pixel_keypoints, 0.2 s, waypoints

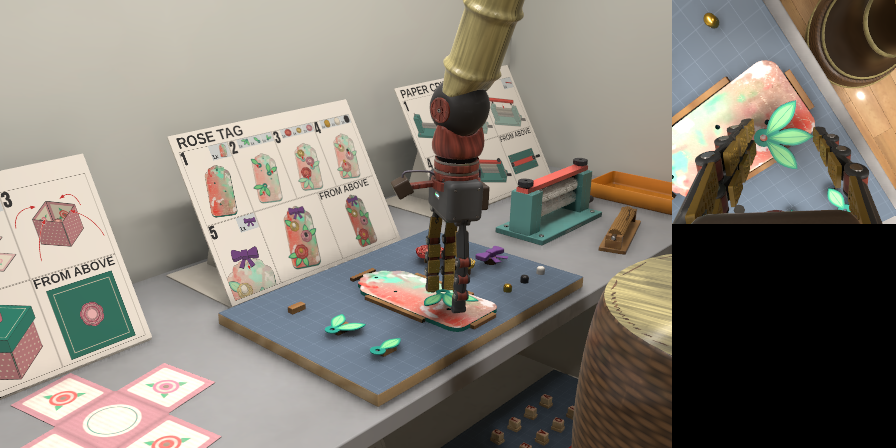R 171 98 1213, 0 94 34, 21 33 -92, 66. Camera 582, -1 -94 -34

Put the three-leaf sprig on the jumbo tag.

R619500506607596504624630507
